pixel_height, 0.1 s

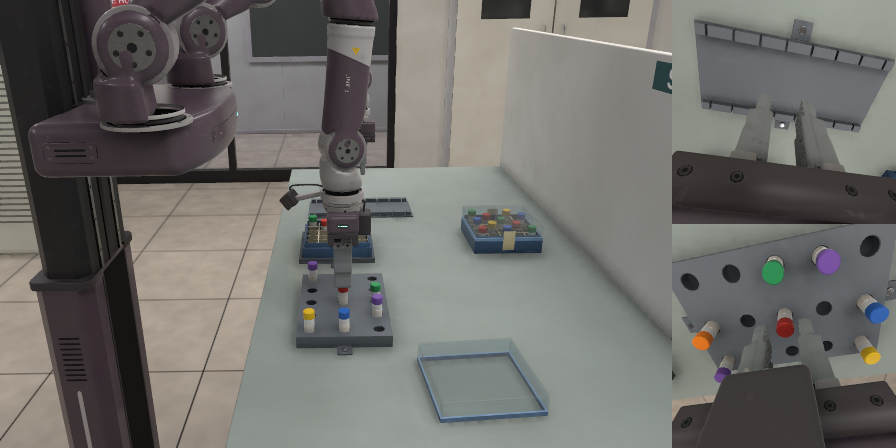R 5 439 913, 0 100 1, 1 1 -100, 29. L 42 404 1451, -1 100 0, 100 1 0, 26. Base. Camera 510, -1 35 93, 100 1 0

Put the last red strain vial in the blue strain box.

R342282056499500500501 L354168106 B500500500
